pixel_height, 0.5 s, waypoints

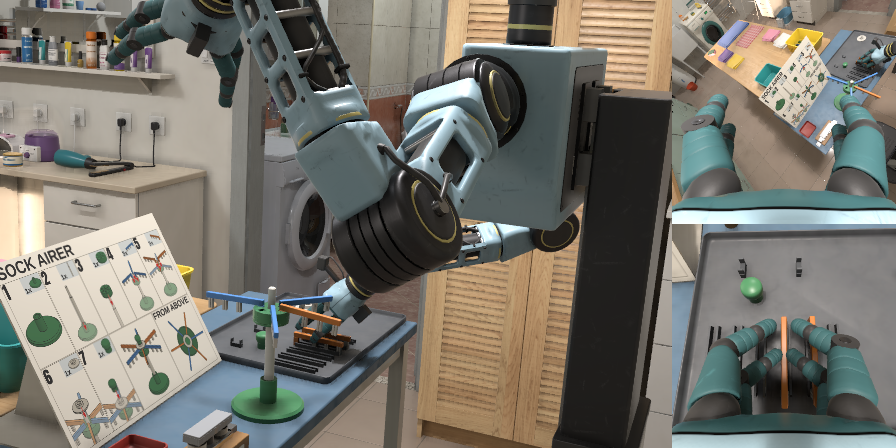R -19 570 1568, -61 74 29, 43 0 90, 14, tips 19 -15 131, 19 15 131, -19 9 129, -19 -9 129. L -180 51 996, -42 56 71, 90 33 27, 112, tips 19 66 131, 19 -66 131, -19 -66 131, -19 66 131. Base. Camera 614, 1 22 97, 100 -5 0

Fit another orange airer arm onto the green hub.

R310313078500491500501t500500500i500500500m500488494r500512494 L175064563 B500500500
